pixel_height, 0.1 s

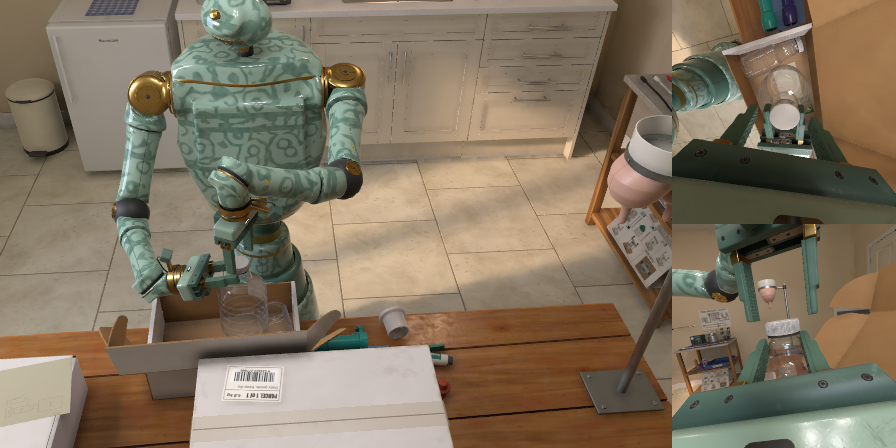R -209 995 1066, 96 -27 -10, -12 -8 -99, 43. L -198 948 1064, -1 100 1, -35 0 -94, 71. Base. Camera 1285, 1 63 78, 100 -1 0

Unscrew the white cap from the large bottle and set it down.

R236271291500500500487 L240261322500500500500 B500500500
